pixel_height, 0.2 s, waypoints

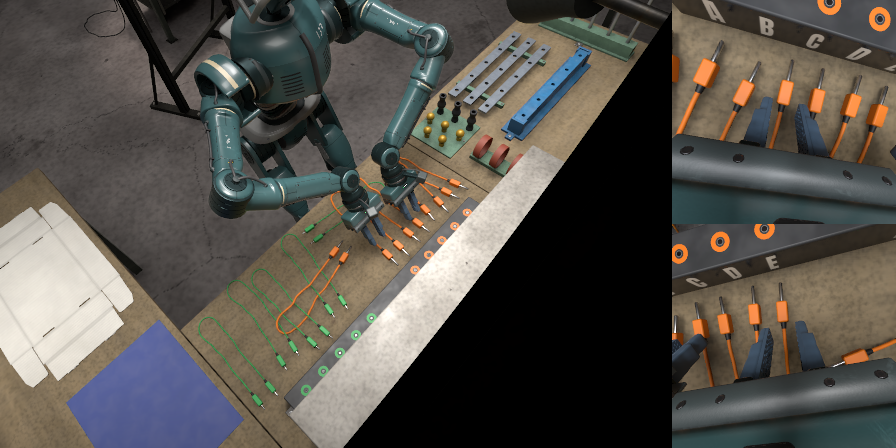R 17 1059 566, 36 86 -35, -69 0 -73, 28. L 124 1088 660, 36 87 -34, -68 -1 -74, 28. Base. Camera 1134, -8 86 50, 100 9 0

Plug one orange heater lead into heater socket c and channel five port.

R376236075 L415218027500501500500 B500500500
